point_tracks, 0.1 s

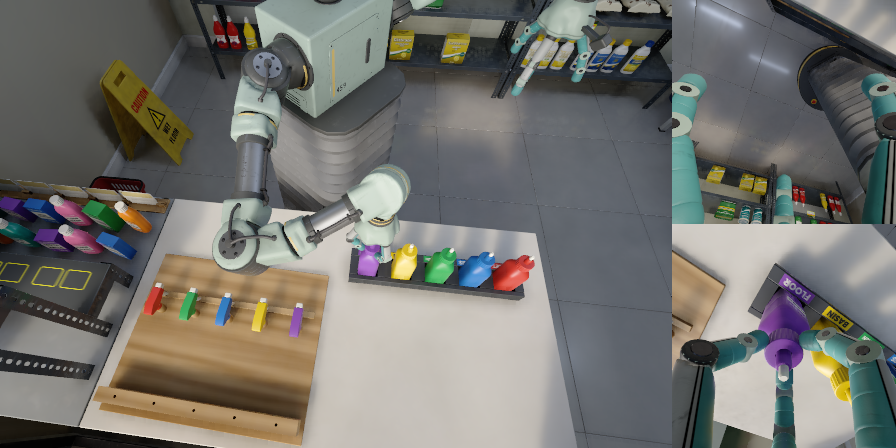R 88 54 788, 1 48 88, 100 4 -3, 33, tips 0 -25 146, 21 12 146, -20 12 146. L 430 -330 705, 1 48 88, -69 64 -34, 142, tips 0 82 147, 71 -41 147, -71 -41 147. Base. Camera 879, -1 -48 -88
0: (376.9, 221.1, 0.682)
1: (360.7, 245.0, 0.789)
2: (382.7, 245.9, 0.787)
3: (0.000, -0.025, 0.146)
4: (0.021, 0.012, 0.146)
5: (-0.020, 0.012, 0.146)
10: (570.2, 10.2, 0.600)
11: (516.7, 87.7, 0.677)
12: (553.4, 51.6, 0.733)
13: (0.000, 0.082, 0.147)
14: (0.071, -0.041, 0.147)
15: (-0.071, -0.041, 0.147)
base: (0.000, 0.000, 0.000)

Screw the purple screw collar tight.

0: (377.0, 221.5, 0.684)
1: (360.8, 249.4, 0.784)
2: (382.5, 242.1, 0.793)
3: (0.000, -0.026, 0.146)
4: (0.022, 0.013, 0.145)
5: (-0.022, 0.013, 0.146)
10: (570.2, 10.3, 0.600)
11: (516.7, 87.8, 0.677)
12: (553.4, 51.7, 0.733)
